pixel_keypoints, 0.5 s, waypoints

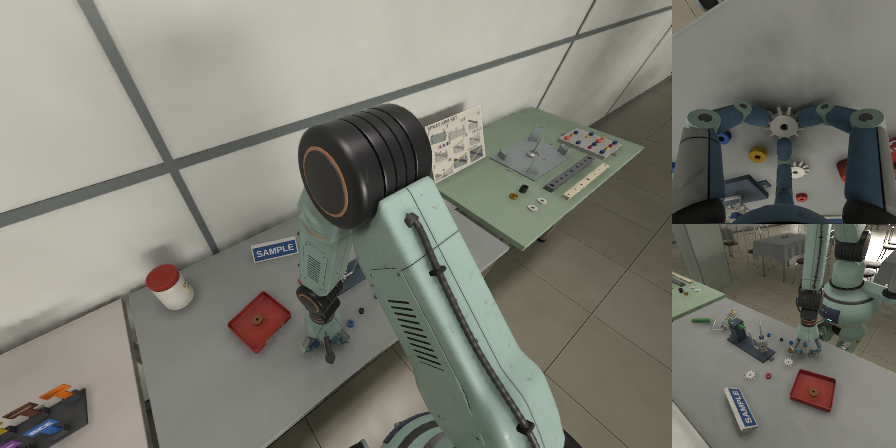R -31 308 738, 1 69 72, -95 -21 21, 34, tips 0 -25 132, 22 13 132, -21 13 132. Base. Camera 754, 0 -69 -73

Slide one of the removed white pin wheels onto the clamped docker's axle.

R496522445504569453489564449t500506497i493496496m507496497
